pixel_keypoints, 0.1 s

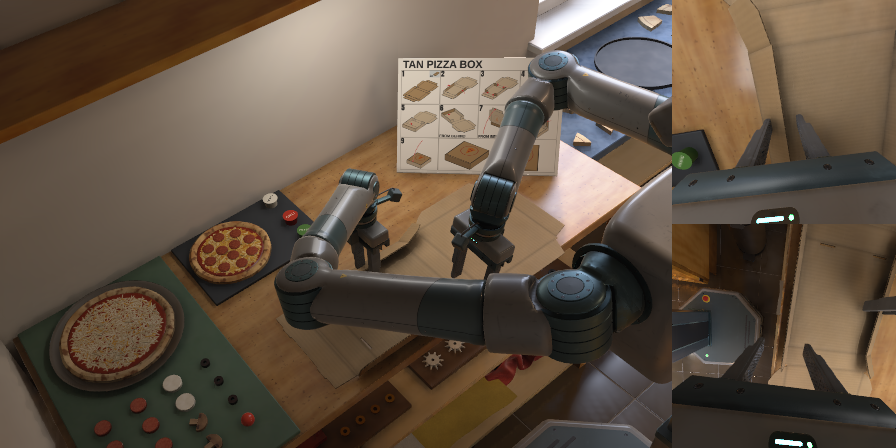R 285 128 1502, -3 69 72, -59 -59 55, 72. L 73 106 1649, 10 70 70, 58 53 -61, 45. Base. Camera 1279, -9 -70 -71

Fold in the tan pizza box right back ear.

R672544497680624491646582497 L526517503539581503524560501 B500500500
